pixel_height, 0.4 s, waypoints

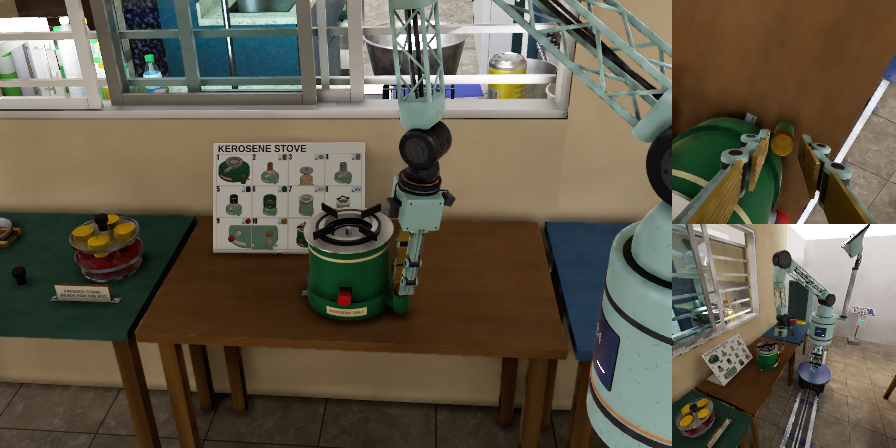R 109 940 1375, -13 99 3, 16 6 -98, 42. Base. Camera 1041, -2 50 87, 100 5 0

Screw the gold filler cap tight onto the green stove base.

R429267136500500500500 B500500500
